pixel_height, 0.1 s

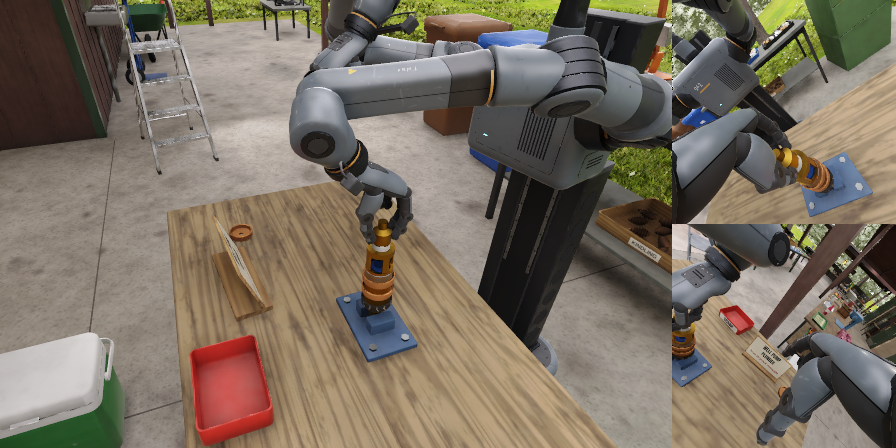R 4 286 775, 0 100 0, -84 0 -54, 71, tips 17 -13 122, 29 105 124, 6 44 75, -13 40 67. L 78 405 547, 0 100 0, -89 0 -46, 24, tips 17 -27 123, 25 -67 124, 6 -68 124, -13 -41 66. Base. Camera 625, 0 58 82, 100 -1 0

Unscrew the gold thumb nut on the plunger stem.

R336110339500500500499t500500500i500500500m500499500r500500500 L381231220500498500483t503470488i499515496m500514495r500500497 B500500500
